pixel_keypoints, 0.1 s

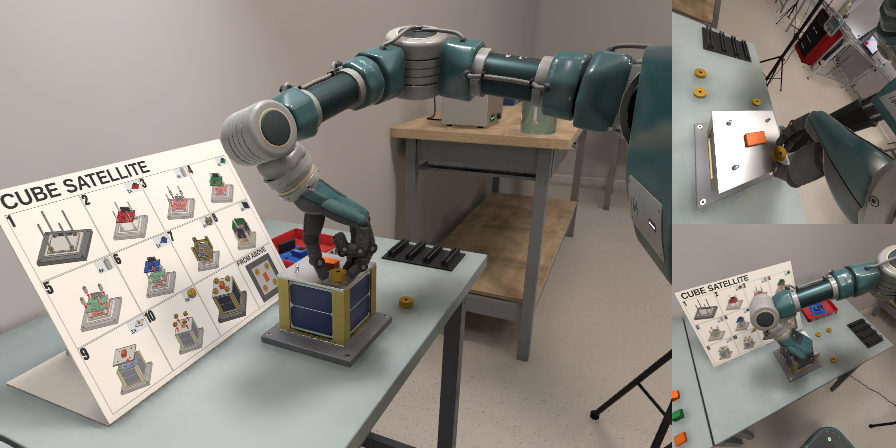R 2 62 758, 1 95 30, 94 -11 32, 24, tips 15 27 124, 24 66 125, 6 66 125, -10 40 66, -21 40 59. Base. Camera 420, -1 -95 -31

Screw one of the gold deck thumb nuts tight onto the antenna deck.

R500441501488569501511563503t500503500i500498500m500496500r500500500l500500499 B500500500
